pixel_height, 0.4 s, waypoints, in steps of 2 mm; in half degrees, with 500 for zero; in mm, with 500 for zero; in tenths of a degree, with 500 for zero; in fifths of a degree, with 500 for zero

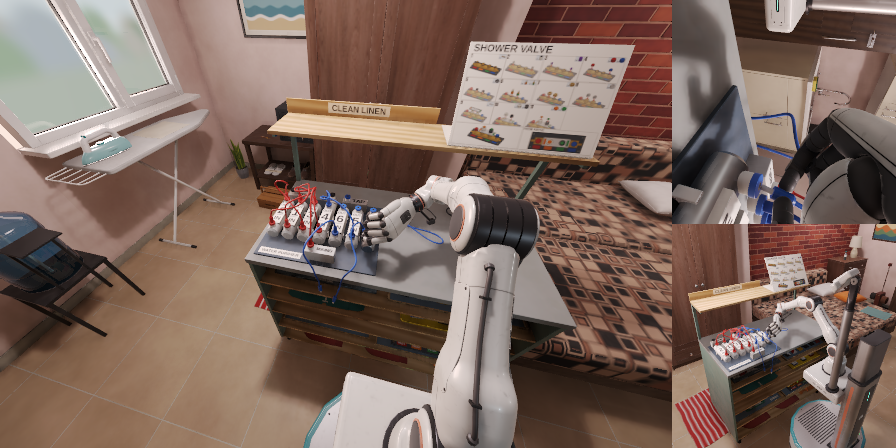R 96 578 570, -79 52 31, -38 -3 -92, 0, tips 24 52 154, 26 79 157, 9 64 89, -14 61 79, -32 59 72. Base. Head 14 43. Camera 1541, 0 69 73, 100 0 0

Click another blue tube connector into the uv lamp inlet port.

R362232479500500500501t505523488i505477486m501500500r500500500l501500499
